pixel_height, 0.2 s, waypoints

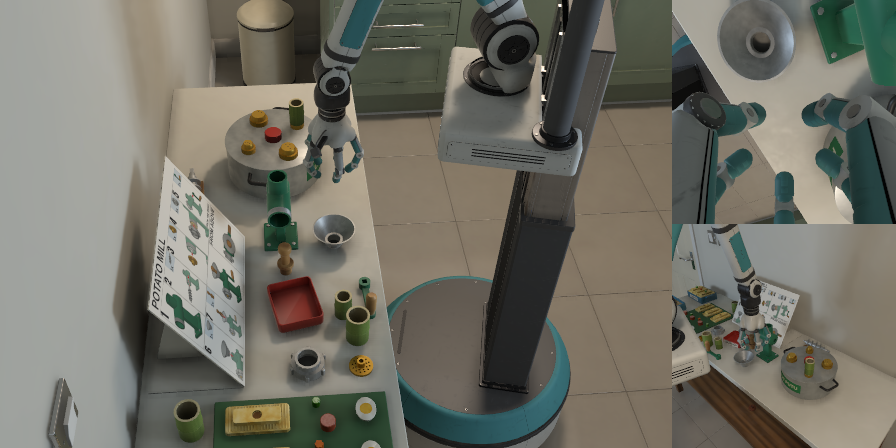R -4 1209 1392, 0 100 0, -28 0 96, 59, tips 0 -38 147, 35 -11 147, 22 31 147, -22 31 147, -36 -11 146. Base. Camera 1380, 0 71 71, 100 -1 0

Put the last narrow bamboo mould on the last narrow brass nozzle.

R333188157499481500501t500500500i500500500m500500500r500501500l500500500 B500500500
